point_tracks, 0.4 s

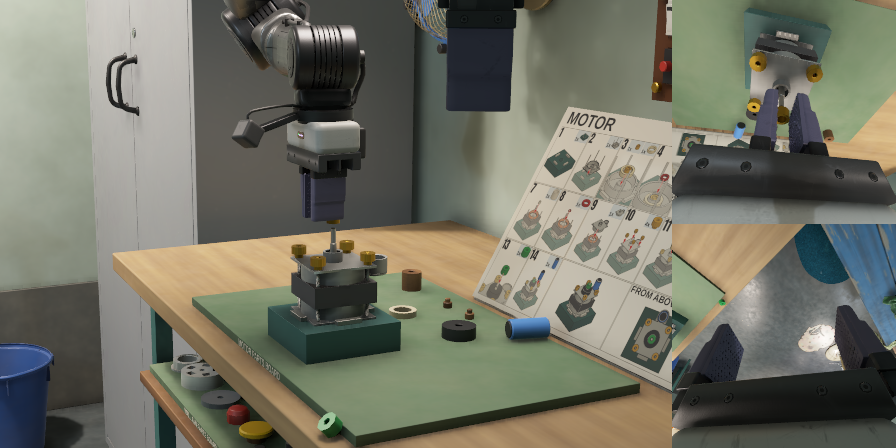R 93 -92 704, 0 98 21, -10 21 -97, 94. L -15 -18 1235, 0 98 21, -41 -19 89, 15. Base. Camera 418, 0 -98 -21
0: (480.9, -105.1, 0.679)
1: (473.5, 77.4, 0.760)
2: (477.7, 91.6, 0.649)
10: (321.8, 103.6, 1.210)
11: (315.9, 204.5, 1.251)
12: (328.1, 209.8, 1.220)
base: (0.000, 0.000, 0.000)

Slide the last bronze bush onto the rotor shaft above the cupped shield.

10: (321.9, 110.8, 1.212)
11: (316.5, 211.6, 1.251)
12: (327.6, 216.6, 1.222)
